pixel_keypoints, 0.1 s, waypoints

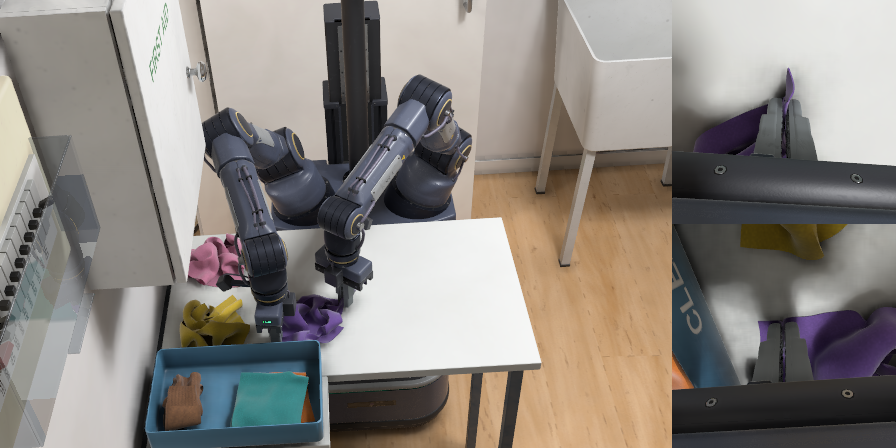R -118 224 1681, 5 75 66, 8 -66 74, 2. L 20 155 1748, 5 75 66, 81 36 -47, 4. Base. Camera 2169, -5 -75 -66

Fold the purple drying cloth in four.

R434603500439671501441661498 L508543501516610500505601502 B500500500
